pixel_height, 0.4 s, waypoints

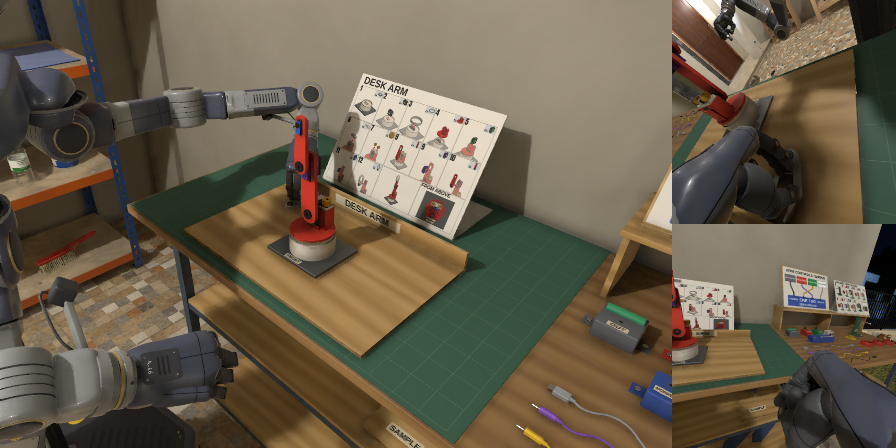R -143 511 449, 19 79 58, 94 -33 14, 0, tips 21 44 81, 17 48 124, 6 43 74, -10 40 66, -22 39 60. L -81 626 1101, 0 100 -1, 10 1 100, 17, tips 15 -31 124, 23 -63 125, 6 -63 125, -10 -40 66, -21 -39 60. Base. Camera 657, 2 55 84, 100 -3 0

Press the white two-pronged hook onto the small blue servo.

R213360146t500500501i500500500m500500500r500500500l500500500 L291194030501499501499t500500500i500500501m500500500r500500501l500500501 B500500500
